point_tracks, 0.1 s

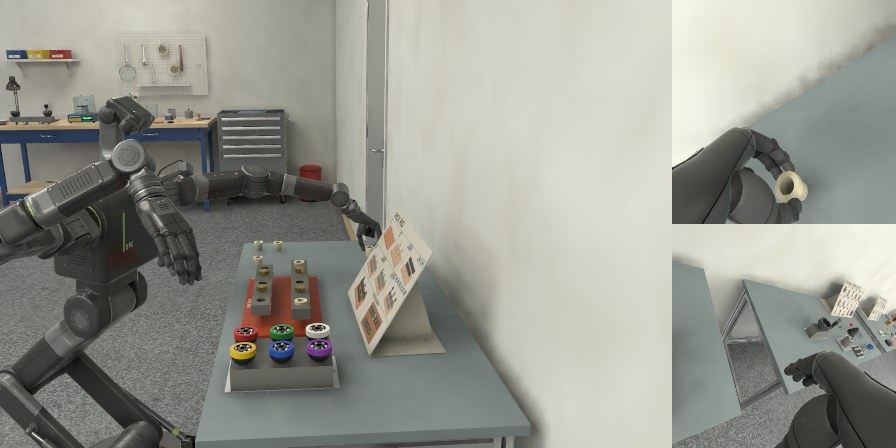R -301 84 1168, 0 96 27, 72 18 -67, 96, tips 15 -12 123, 21 106 124, 4 106 125, -13 107 122, -28 104 102. L 120 83 2205, 0 96 27, -97 7 -24, 26, tips 15 -26 124, 24 -67 125, 6 -67 125, -10 -40 60, -21 -40 55. Base. Camera 706, -1 -97 -26
0: (172.2, 206.0, 1.136)
1: (161.0, 260.4, 1.207)
2: (194.0, 274.5, 1.128)
3: (0.015, -0.012, 0.123)
4: (0.021, 0.106, 0.124)
5: (0.004, 0.106, 0.125)
6: (-0.013, 0.107, 0.122)
7: (-0.028, 0.104, 0.102)
10: (368.6, 213.7, 2.173)
11: (362.1, 246.5, 2.199)
12: (374.3, 245.5, 2.210)
13: (0.015, -0.026, 0.124)
14: (0.024, -0.067, 0.125)
15: (0.006, -0.067, 0.125)
16: (-0.010, -0.040, 0.060)
17: (-0.021, -0.040, 0.055)
base: (0.000, 0.000, 0.000)

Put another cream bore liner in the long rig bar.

0: (172.1, 206.0, 1.135)
1: (160.9, 260.4, 1.206)
2: (193.9, 274.5, 1.128)
10: (367.5, 203.2, 2.156)
11: (363.0, 236.2, 2.184)
12: (371.3, 235.5, 2.191)
13: (0.016, -0.042, 0.120)
14: (0.023, -0.058, 0.123)
15: (0.006, -0.059, 0.122)
16: (-0.010, -0.041, 0.058)
17: (-0.020, -0.041, 0.054)
